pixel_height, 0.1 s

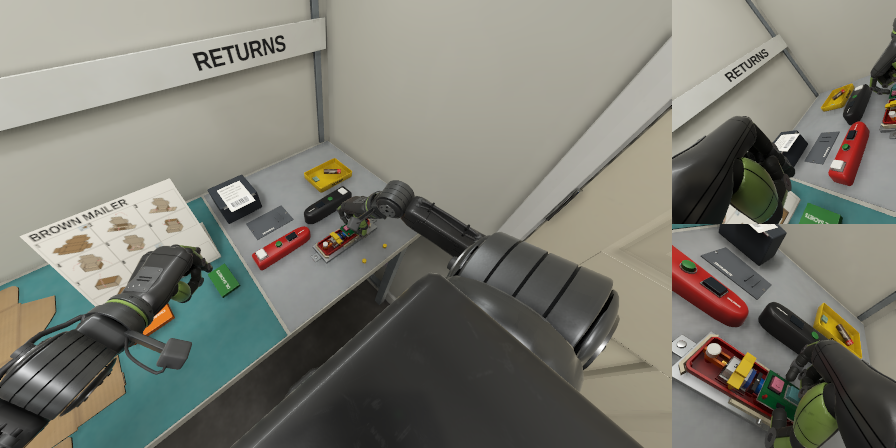R 45 562 429, -2 100 -1, -63 -1 77, 22, tips 16 21 107, 17 71 108, 7 45 62, -10 43 56, -22 42 51. L -252 413 215, 6 88 48, -8 48 -87, 0, tips 21 -44 80, 17 -47 124, 6 -44 74, -10 -40 66, -22 -38 60. Base. Head -39 52. Camera 593, 0 78 62, 100 0 0

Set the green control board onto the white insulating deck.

R350227031500500500501t500498500i500502500m500499501r500500500l500500500 L205268180500500500500t500500500i500499500m500500500r500500500l500499501 B500500500
